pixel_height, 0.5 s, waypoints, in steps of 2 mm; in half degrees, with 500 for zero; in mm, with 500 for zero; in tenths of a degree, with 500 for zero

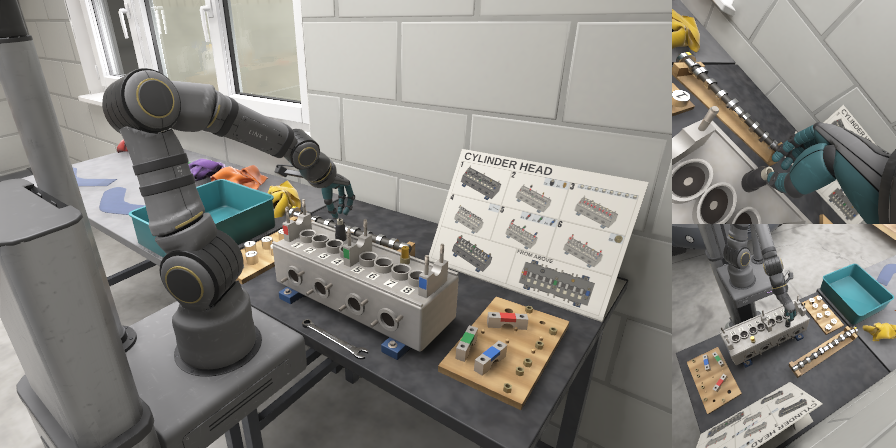R -17 458 991, 4 100 3, 66 -5 75, 13, tips 13 27 104, 21 52 106, 4 53 104. Base. Camera 1433, -2 44 90, 100 5 0

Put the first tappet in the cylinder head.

R317181509499500501537t500481500i499519500m501518501 B500500500
